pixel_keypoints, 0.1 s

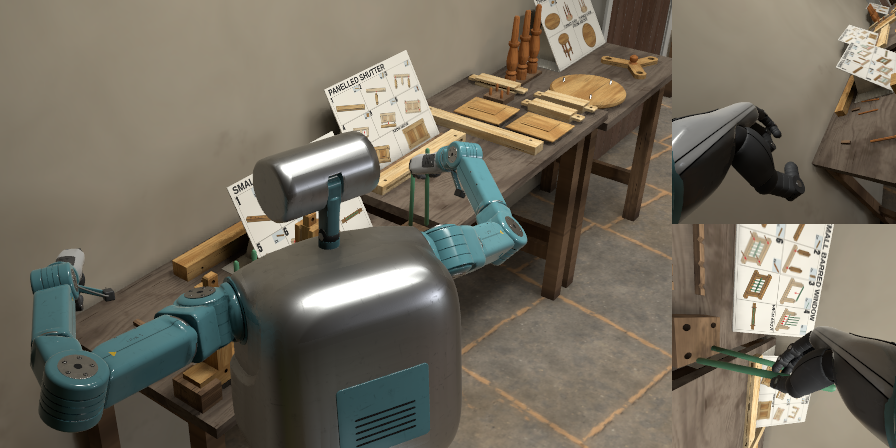R 241 -132 2426, 18 16 97, -97 -14 21, 5, tips 15 37 125, 24 57 126, 6 58 125. L -496 124 1780, -8 56 83, 17 83 -54, 28, tips 16 -17 107, 16 -77 107, 6 -44 74. Base. Camera 1387, 0 -85 -52

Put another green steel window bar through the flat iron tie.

R578397485581414487575413486t501513496i499494498m500495497 L235545500t500500500i500500500m500500499 B500500500
